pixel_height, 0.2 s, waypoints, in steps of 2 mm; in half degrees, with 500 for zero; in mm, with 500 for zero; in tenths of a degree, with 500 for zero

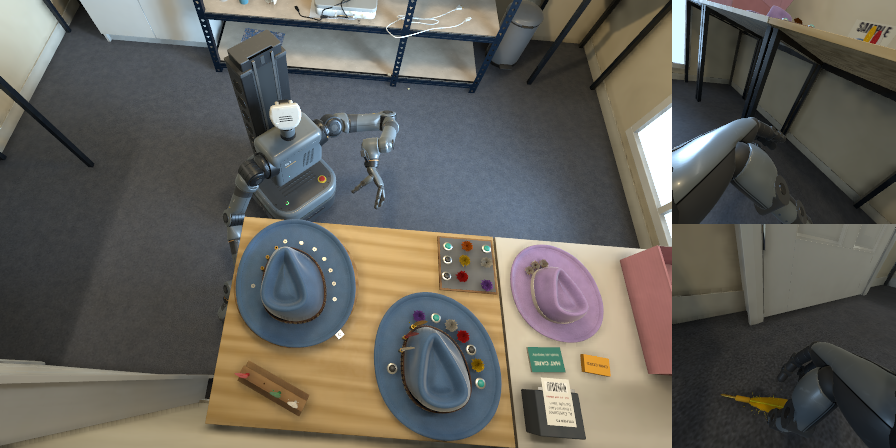R -464 1910 257, 32 88 -36, -84 9 -53, 23, tips 17 19 124, 26 74 125, 6 43 75, -13 40 66. L 176 1351 697, -51 52 -69, -82 -5 58, 96, tips 17 13 122, 29 -106 123, 6 -107 125, -18 -107 121. Base. Camera 1963, 3 92 39, 100 -4 0

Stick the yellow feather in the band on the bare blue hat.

R234322019500500500501t500501500i500500500m500500500r500500500 B500500500
